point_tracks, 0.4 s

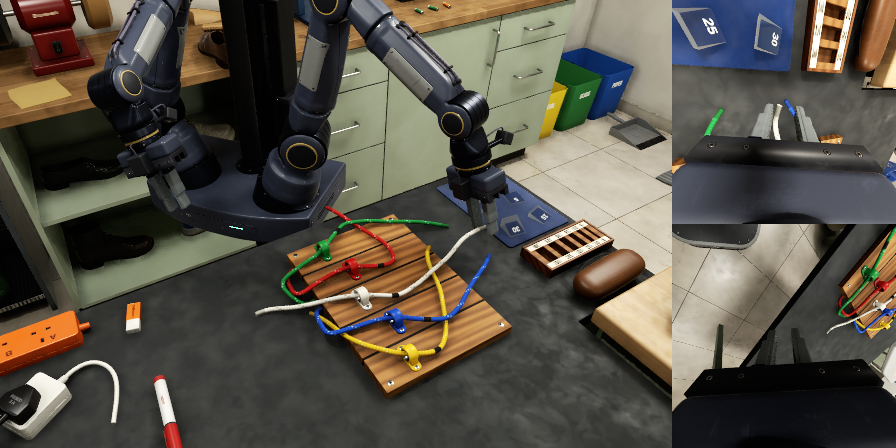R -297 -40 962, 34 85 40, 90 -17 -41, 20. L 285 2 985, 29 85 44, 44 29 -85, 30. Camera 1558, -1 -77 -64
0: (144.7, 143.2, 0.914)
1: (167.9, 203.6, 0.970)
2: (184.6, 199.6, 0.954)
10: (472.8, 167.7, 0.932)
11: (492.9, 227.7, 0.963)
12: (474.8, 220.1, 1.006)

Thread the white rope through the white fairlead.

0: (144.6, 143.2, 0.914)
1: (167.9, 203.6, 0.970)
2: (184.5, 199.6, 0.954)
10: (455.6, 128.6, 0.910)
11: (476.8, 191.4, 0.941)
12: (458.9, 185.2, 0.984)
